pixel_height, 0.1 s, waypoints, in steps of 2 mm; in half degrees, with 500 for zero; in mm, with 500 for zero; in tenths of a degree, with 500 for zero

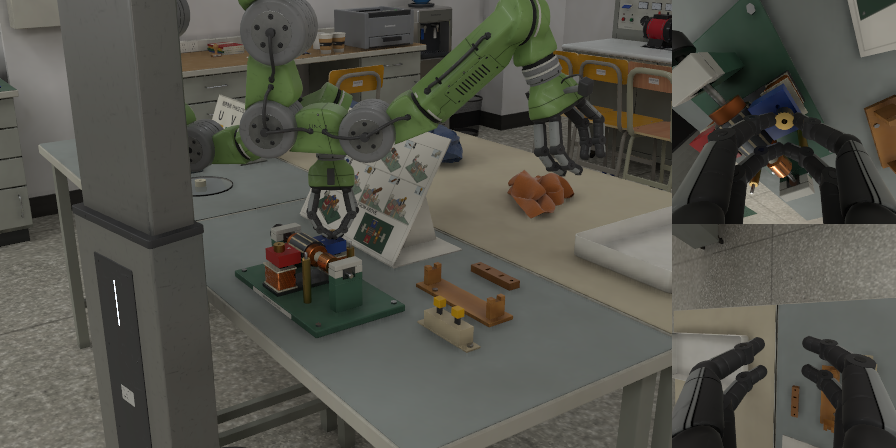R 400 367 1308, 43 90 -8, -78 32 -54, 41, tips 19 -29 147, 18 29 147, -18 29 147, -18 -29 147. L -19 572 1536, 0 99 -15, 100 0 -1, 15, tips 19 15 147, 18 -15 147, -18 -6 143, -18 6 143. Base. Camera 1488, -1 34 94, 100 2 0

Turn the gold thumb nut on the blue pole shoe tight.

R579159561500500500501t500501500i500500500m500500500r500500500 L328231458500559500486t500485494i500521491m500510495r500490495 B500500500
